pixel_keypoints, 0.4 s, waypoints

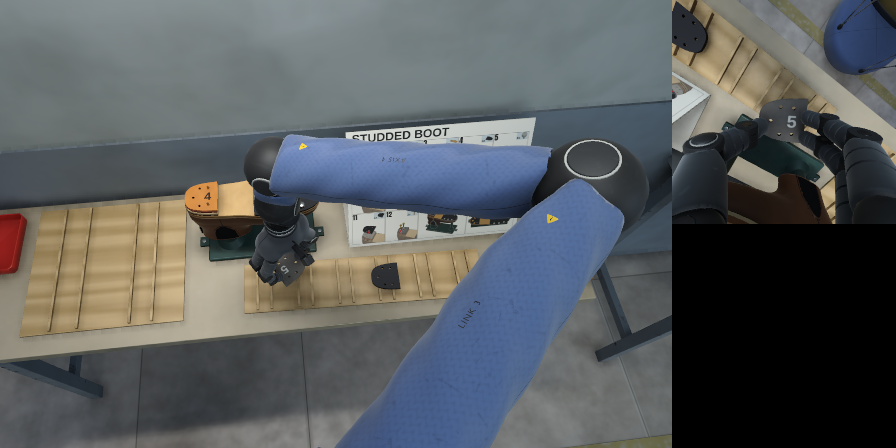R -105 81 1066, -3 45 89, -79 54 -30, 41, tips 0 -32 176, 15 31 178, -15 31 178. Base. Camera 1898, 2 -46 -89

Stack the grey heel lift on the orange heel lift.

R431509457442534462431562460t500505499i500496499m500496499 B500500500
